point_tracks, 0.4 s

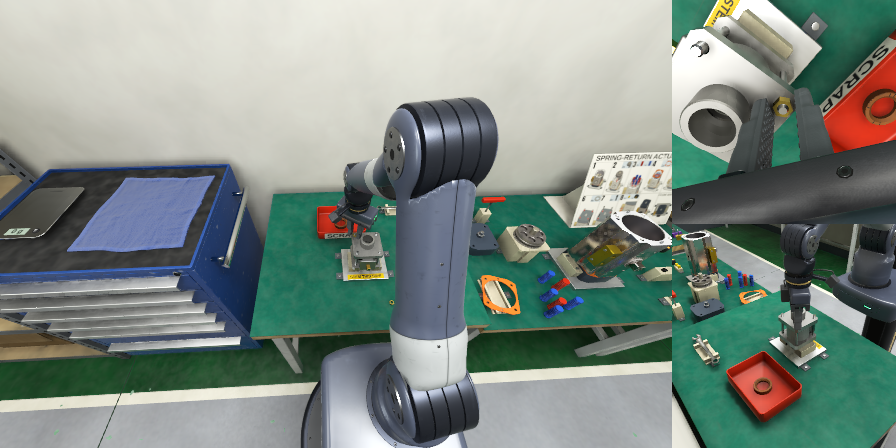R 60 28 776, 0 64 77, -85 -40 34, 20. Base. Head -3 50. Camera 753, 0 -64 -77
0: (356.4, 205.2, 0.683)
1: (359.5, 234.4, 0.769)
2: (348.5, 229.2, 0.782)
base: (0.000, 0.000, 0.000)
head: (-0.052, 0.872)

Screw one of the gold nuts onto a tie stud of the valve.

0: (356.5, 205.5, 0.683)
1: (358.2, 234.0, 0.771)
2: (350.0, 230.1, 0.781)
head: (-0.050, 0.870)
